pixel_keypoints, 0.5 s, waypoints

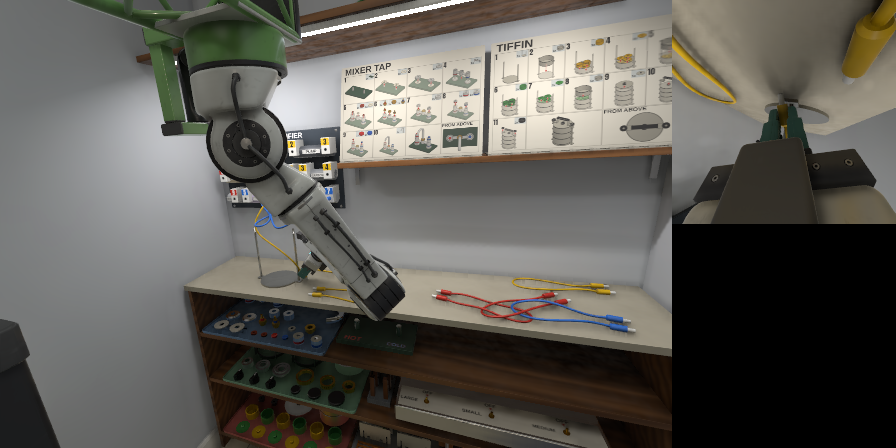R -116 173 1092, -49 59 65, -34 56 -76, 14. Base. Camera 476, -7 -96 -26

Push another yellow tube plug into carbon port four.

R486526411465554399464561407 B500500500
